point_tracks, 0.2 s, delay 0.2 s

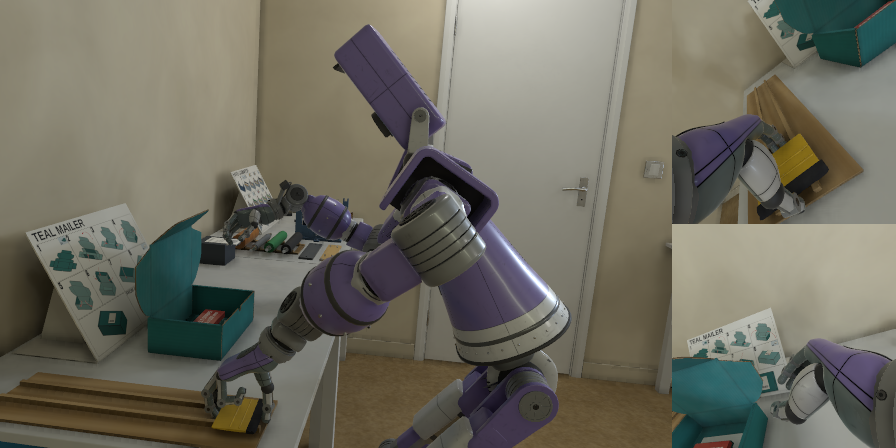R -280 34 1591, -31 69 -66, -94 -12 31, 26, tips 15 26 124, 21 68 125, 4 68 125, -13 67 121. L -164 325 991, -6 98 18, 99 9 -11, 71, tips 15 -3 124, 24 -90 126, 6 -89 125, -10 -40 66. Base. Camera 1314, 6 -98 -19
0: (251.5, 206.2, 1.670)
1: (241.5, 236.4, 1.584)
2: (226.6, 234.2, 1.599)
3: (0.015, 0.026, 0.124)
4: (0.021, 0.068, 0.125)
5: (0.004, 0.068, 0.125)
6: (-0.013, 0.067, 0.121)
10: (242.4, 345.6, 0.969)
11: (265.8, 414.5, 0.986)
12: (214.5, 407.9, 0.997)
13: (0.015, -0.003, 0.124)
14: (0.024, -0.090, 0.126)
15: (0.006, -0.089, 0.125)
16: (-0.010, -0.040, 0.066)
base: (0.000, 0.000, 0.000)

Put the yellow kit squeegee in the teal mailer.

5: (0.004, 0.067, 0.125)
6: (-0.013, 0.068, 0.121)
10: (242.5, 343.4, 0.969)
11: (260.0, 411.5, 0.987)
12: (220.3, 406.5, 0.995)
13: (0.016, -0.018, 0.124)
14: (0.023, -0.082, 0.126)
15: (0.006, -0.081, 0.125)
16: (-0.010, -0.040, 0.061)
